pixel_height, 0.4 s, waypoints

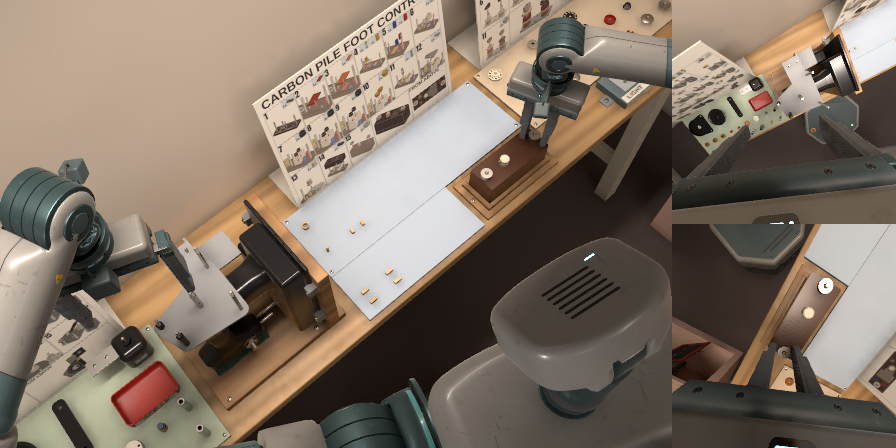R 281 1183 753, 1 100 0, -87 1 49, 30. L -338 860 321, 0 100 0, 94 0 33, 128. Base. Camera 1260, -8 90 44, 100 9 0

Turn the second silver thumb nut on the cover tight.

R534133079500387500500 L136298400500500500500 B500500500
